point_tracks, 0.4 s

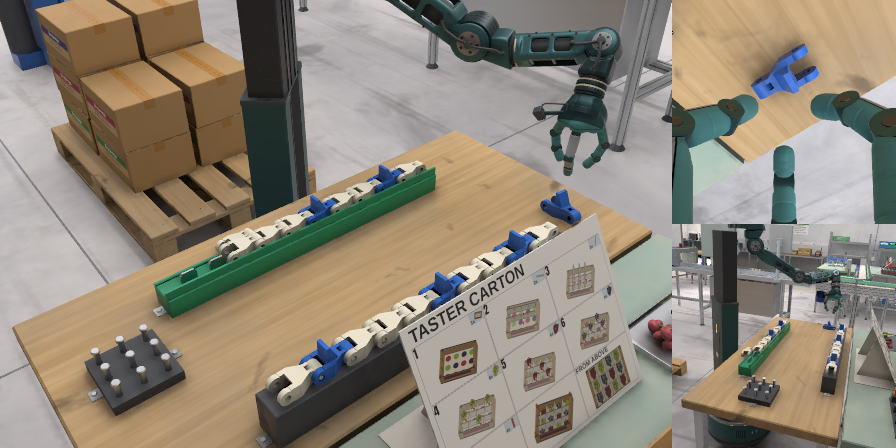R 503 -132 1465, 2 79 62, 48 -55 68, 47, tips 0 -31 152, 28 16 152, -27 16 152. Base. Camera 921, -4 -80 -59
0: (582.9, 111.1, 1.391)
1: (567.2, 168.8, 1.442)
2: (575.1, 153.6, 1.488)
3: (0.000, -0.031, 0.152)
4: (0.028, 0.016, 0.152)
5: (-0.027, 0.016, 0.152)
base: (0.000, 0.000, 0.000)

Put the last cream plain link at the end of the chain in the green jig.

0: (579.5, 128.9, 1.415)
1: (564.2, 184.9, 1.466)
2: (572.0, 169.5, 1.512)
4: (0.027, 0.016, 0.152)
5: (-0.028, 0.016, 0.152)
